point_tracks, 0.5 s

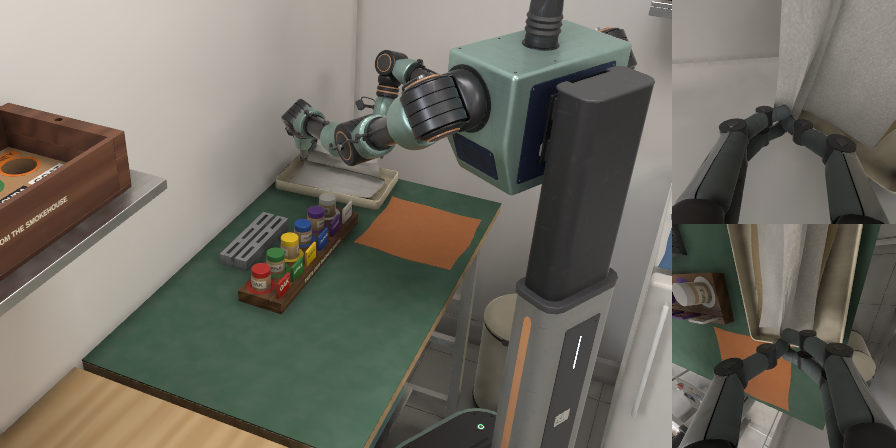R 111 -193 2156, -16 97 18, 34 -12 93, 0, tips 0 -4 142, 12 6 145, -12 4 145. L -74 -218 2230, 7 21 98, -23 96 -18, 0, tips 0 6 143, 12 -2 145, -12 -5 145. Base. Camera 1106, 2 -84 -54
0: (383.9, 106.6, 2.135)
1: (375.2, 151.3, 2.147)
2: (377.4, 151.0, 2.166)
3: (0.000, -0.004, 0.142)
4: (0.012, 0.006, 0.145)
5: (-0.012, 0.004, 0.145)
10: (303.8, 130.9, 2.112)
11: (307.6, 148.0, 2.228)
12: (309.3, 141.3, 2.231)
13: (0.000, 0.006, 0.143)
14: (0.012, -0.002, 0.145)
15: (-0.012, -0.005, 0.145)
base: (0.000, 0.000, 0.000)

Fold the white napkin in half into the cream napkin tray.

0: (388.4, 101.1, 2.156)
1: (379.7, 145.3, 2.170)
2: (381.9, 145.1, 2.189)
3: (0.000, 0.012, 0.133)
4: (0.012, -0.009, 0.138)
5: (-0.012, -0.009, 0.139)
10: (309.8, 129.2, 2.124)
11: (311.4, 142.8, 2.241)
12: (312.8, 135.9, 2.244)
13: (0.000, -0.008, 0.135)
14: (0.012, 0.010, 0.138)
15: (-0.012, 0.009, 0.138)
